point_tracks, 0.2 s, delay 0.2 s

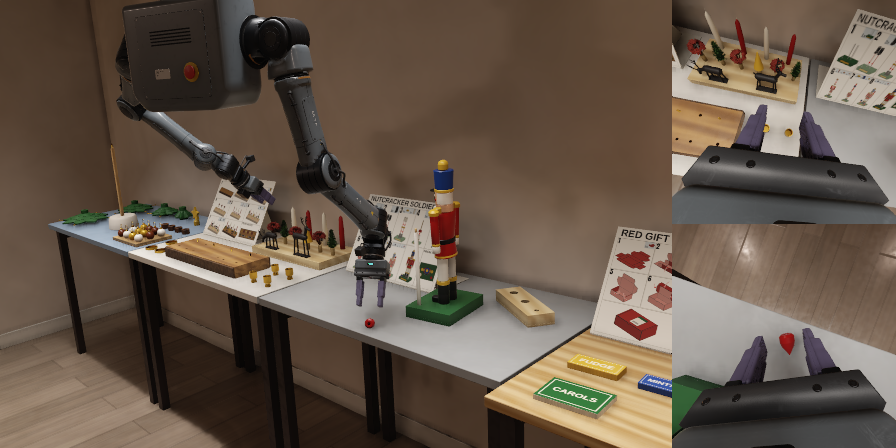R 97 226 1918, -9 96 -26, -95 0 31, 52. L -249 -87 2369, 57 50 65, 70 12 -70, 47. Base. Camera 1532, -7 -97 -23
0: (371.8, 260.7, 1.949)
1: (380.8, 301.9, 1.907)
2: (356.8, 300.9, 1.929)
10: (243.0, 180.3, 2.290)
11: (271.1, 199.4, 2.345)
12: (259.4, 197.6, 2.392)
base: (0.000, 0.000, 0.000)

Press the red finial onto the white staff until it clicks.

0: (371.6, 275.0, 1.954)
1: (380.6, 316.3, 1.912)
2: (356.7, 315.1, 1.934)
10: (242.9, 180.3, 2.290)
11: (271.1, 199.4, 2.345)
12: (259.3, 197.6, 2.392)
